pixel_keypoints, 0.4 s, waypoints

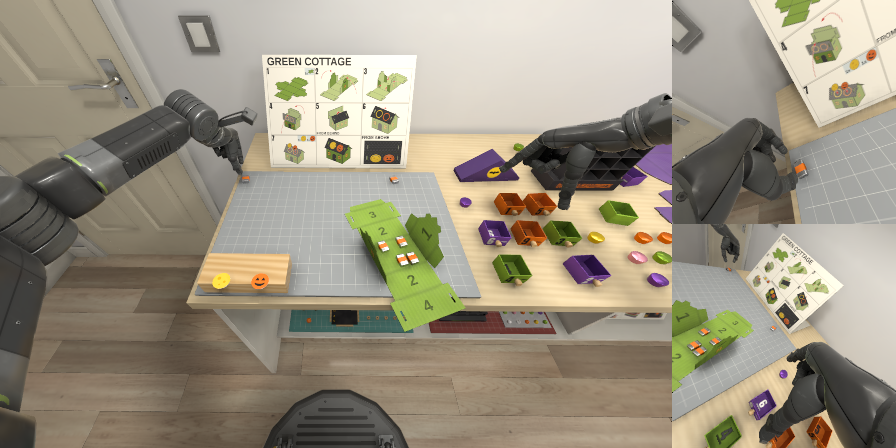R 364 -74 472, -13 70 71, -50 -66 57, 72, tips 15 -12 123, 15 106 124, 6 44 75, -10 40 66, -21 39 60. L -266 -164 704, 7 64 77, 17 75 -64, 18, tips 15 -24 124, 15 -70 125, 6 -43 74, -10 -40 66, -21 -39 60. Base. Head 0 45. Camera 491, 0 -65 -76

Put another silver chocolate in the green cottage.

R747344499718460503674420496t500500501i500500500m500500500r500500500l500500500 L388356511404423507406407514t500505500i500496500m500500500r500500500l500500500 B500500500 E500500
